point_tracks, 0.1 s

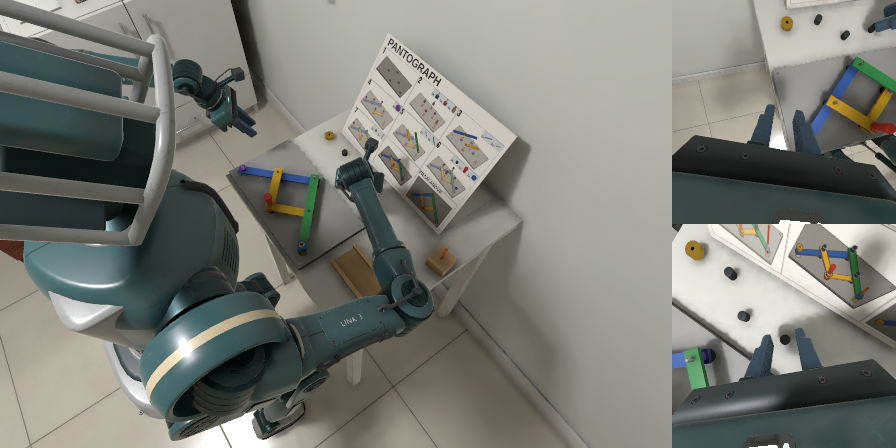R 68 -99 1081, 12 2 99, 98 13 -13, 32. L -223 -252 1094, 52 35 78, 18 85 -49, 27. Base. Camera 928, -4 -50 -87
0: (358.1, 179.1, 0.962)
1: (351.4, 183.5, 1.084)
2: (371.3, 185.8, 1.078)
10: (215.6, 99.8, 1.000)
11: (250.3, 133.0, 1.082)
12: (248.9, 119.7, 1.105)
base: (0.000, 0.000, 0.000)

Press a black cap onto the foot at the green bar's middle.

0: (358.0, 182.2, 0.977)
1: (351.4, 186.0, 1.099)
2: (371.1, 188.3, 1.093)
10: (215.5, 99.7, 1.000)
11: (250.2, 132.9, 1.082)
12: (248.8, 119.6, 1.105)
